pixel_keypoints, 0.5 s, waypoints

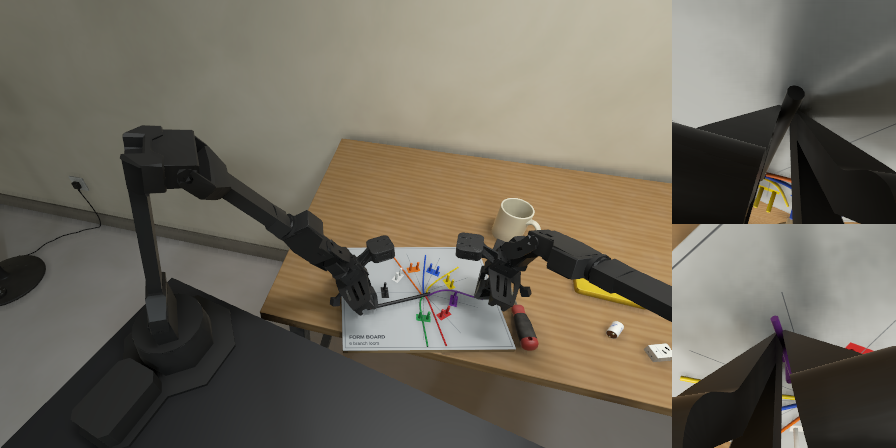R 303 151 793, -25 59 77, -34 69 -64, 3. L 83 172 806, 55 60 58, -24 -54 80, 7. Camera 1511, 0 -72 -69

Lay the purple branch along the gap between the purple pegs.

R679579521642605525640626514 L508573500535612496538621503
